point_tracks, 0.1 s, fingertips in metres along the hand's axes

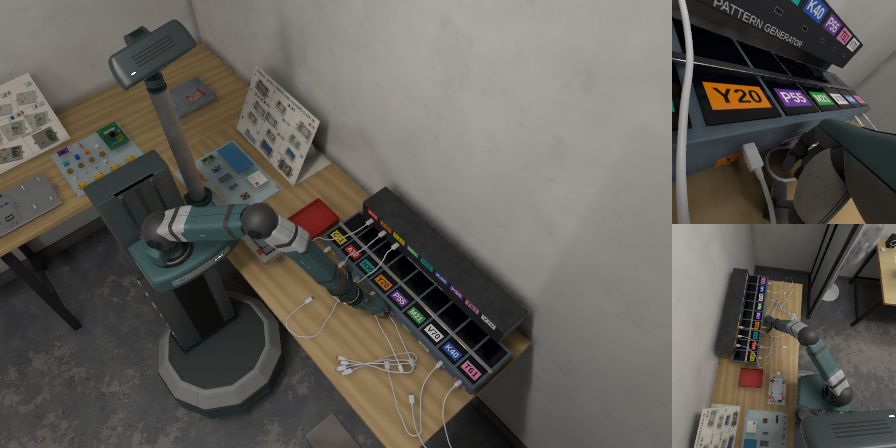R 128 299 1865, 6 47 88, 94 27 -21, 8, tips 18 31 106, 18 63 108, 6 44 74. Base. Camera 1703, -3 -57 -82
0: (372.5, 298.6, 1.760)
1: (368.8, 309.6, 1.868)
2: (376.5, 312.1, 1.862)
3 thumb: (0.018, 0.031, 0.106)
4 index: (0.018, 0.063, 0.108)
5 middle: (0.006, 0.044, 0.074)
base: (0.000, 0.000, 0.000)

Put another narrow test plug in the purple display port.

0: (372.7, 298.9, 1.761)
1: (369.0, 309.9, 1.870)
2: (376.8, 312.4, 1.864)
5 middle: (0.006, 0.044, 0.075)
